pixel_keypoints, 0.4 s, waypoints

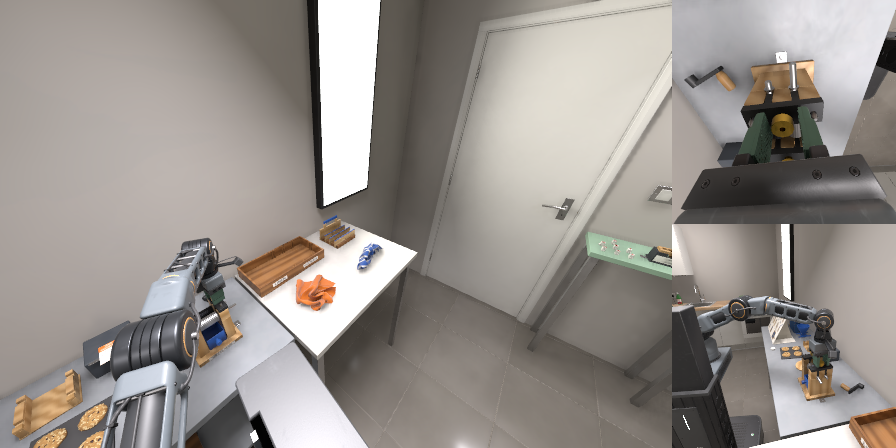R -412 244 764, 0 87 49, 80 29 -53, 35. Base. Head -130 29. Camera 772, 0 -87 -49

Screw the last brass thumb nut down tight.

R369565500376602494382609505 B500500500
